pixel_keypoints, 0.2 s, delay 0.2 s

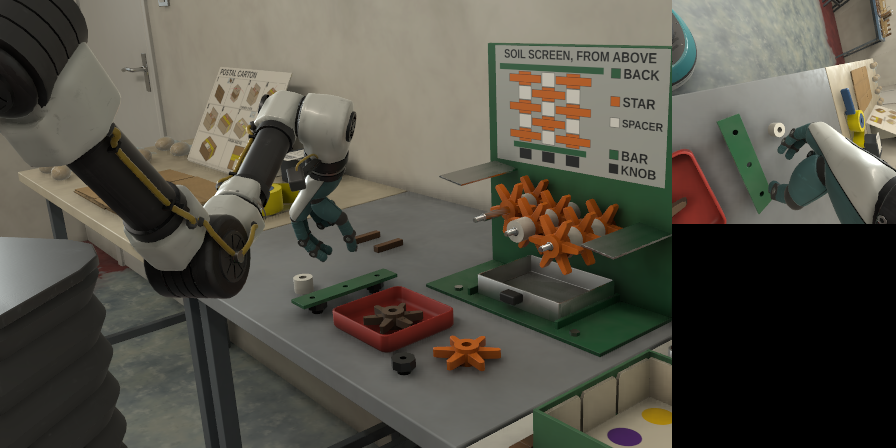R 1 37 1218, 50 78 37, -76 20 62, 40, tips 15 19 124, 24 75 125, 6 74 125, -10 40 66, -21 39 60. Base. Camera 480, -8 -95 -30

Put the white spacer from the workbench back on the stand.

R458443536484553528455545530t500500500i500500500m500500500r500500500l500500499
